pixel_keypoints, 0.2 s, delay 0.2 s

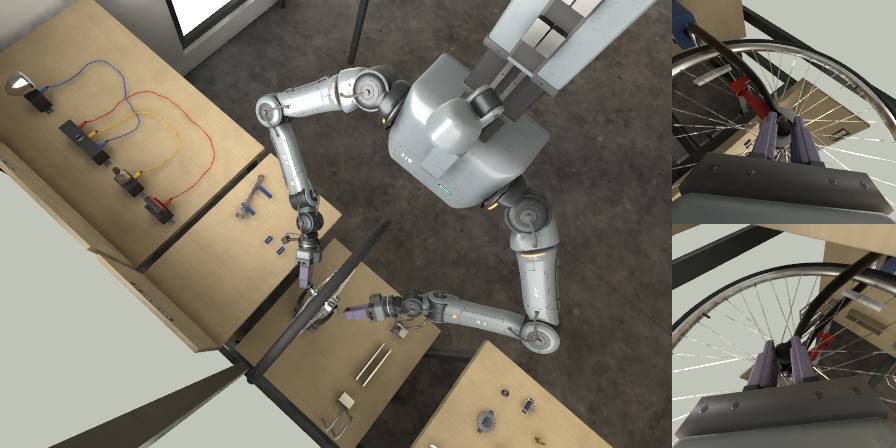R -101 195 1353, -8 97 21, 28 -18 94, 22. L 47 292 1328, -92 22 31, -28 18 -94, 23. Base. Camera 1458, 11 -28 -95

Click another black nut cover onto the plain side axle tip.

R474538499472592506474589491 L546626503511635511512632495 B500500500
